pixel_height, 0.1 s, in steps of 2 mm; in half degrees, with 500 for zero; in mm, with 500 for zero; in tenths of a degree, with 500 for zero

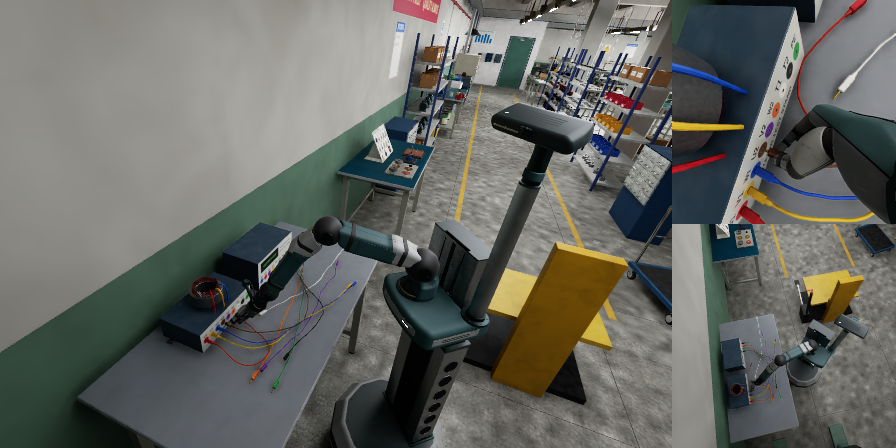R -333 1057 951, -79 46 -41, 14 78 61, 0, tips 12 39 122, 16 58 125, 7 45 63. Base. Camera 1108, 4 51 86, 100 -8 0

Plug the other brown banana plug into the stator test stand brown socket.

R226321026501500501500t511543472i511455467m500500500 B500500500
